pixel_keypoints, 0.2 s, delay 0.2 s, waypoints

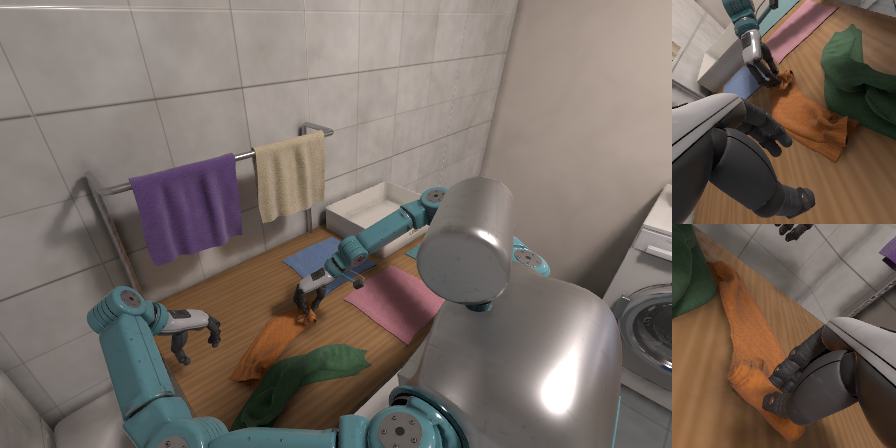R -85 250 990, -20 87 46, -94 -4 -33, 4, tips 15 34 124, 21 52 126, 4 54 126. L -308 286 755, 2 86 52, -66 40 -64, 50, tips 15 -14 124, 21 -79 126, 4 -79 125. Base. Camera 762, -1 -86 -51

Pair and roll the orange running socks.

R472568506476614511472615515t500509497i500494498m500497499 L351631500349703497379671503t500500500i500499499m500500500 B500500500
